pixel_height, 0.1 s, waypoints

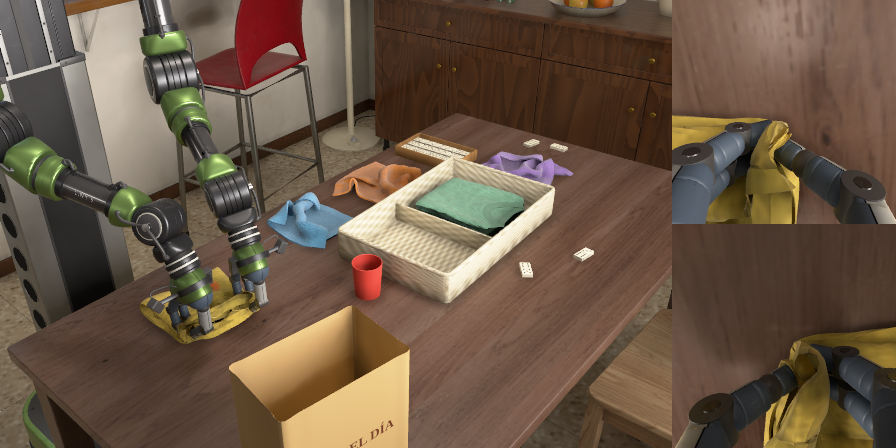R -297 844 1037, -7 100 6, -75 -9 65, 2, tips 0 6 140, 12 23 145, -12 27 145. L -197 845 1120, -5 100 7, 57 9 -82, 0, tips 0 0 142, 12 -14 147, -12 -22 144. Base. Camera 864, -2 51 86, 100 4 0

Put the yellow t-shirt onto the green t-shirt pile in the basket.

R192326038499500499498t500519486i500479493m500480494 L251296039498501499499t500477484i500527486m500515495 B499499500
